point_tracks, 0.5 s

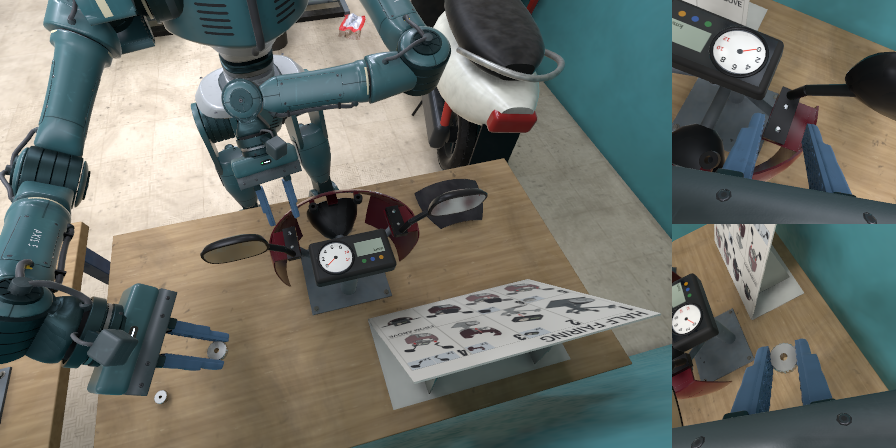R -158 165 423, 70 37 61, -5 88 -48, 22. L -100 -18 610, 24 89 40, -92 34 -19, 36. Base. Camera 786, 1 -48 -88
0: (110.5, 334.1, 0.350)
1: (217.3, 332.6, 0.433)
2: (209.8, 366.9, 0.413)
10: (260.9, 151.6, 0.562)
11: (267.6, 218.6, 0.604)
12: (296.1, 208.7, 0.615)
base: (0.000, 0.000, 0.000)

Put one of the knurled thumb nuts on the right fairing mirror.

0: (110.5, 334.1, 0.350)
1: (215.4, 341.2, 0.428)
2: (211.8, 357.8, 0.418)
10: (260.9, 151.6, 0.562)
11: (267.7, 218.6, 0.604)
12: (296.1, 208.7, 0.615)
base: (-0.010, 0.019, 0.000)
